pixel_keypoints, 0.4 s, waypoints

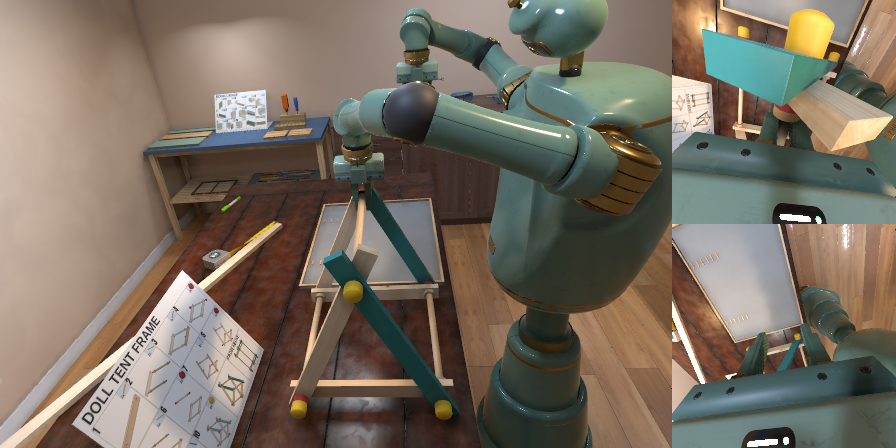R 236 -338 1275, 12 87 48, 98 -2 -22, 46. L 64 -46 1055, 12 85 51, 99 -5 -14, 15. Base. Camera 825, -12 -87 -48

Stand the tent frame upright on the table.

R579258500 L522404521531473517523473515 B500500500
